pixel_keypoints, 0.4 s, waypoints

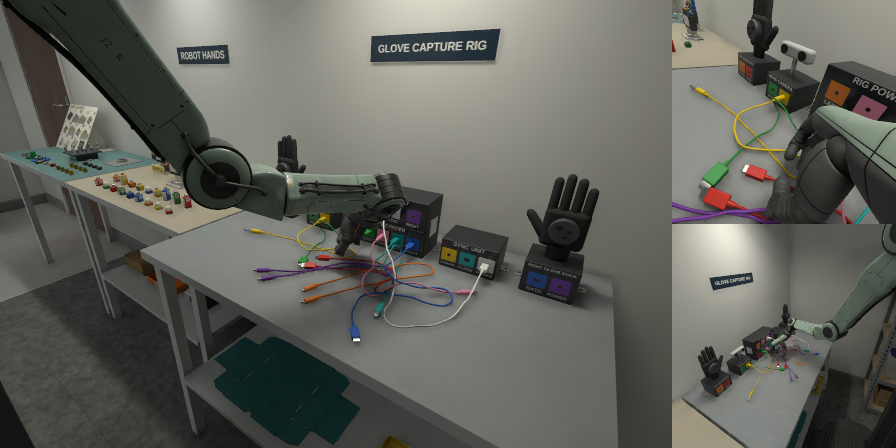R 6 65 924, -40 82 42, 9 -42 90, 13, tips 22 34 128, 23 80 130, 8 52 90, -13 48 79. Base. Camera 467, 1 -92 -40

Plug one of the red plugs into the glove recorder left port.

R516483505497544501498533508t500499500i500500500m500500500r500500500 B500500500
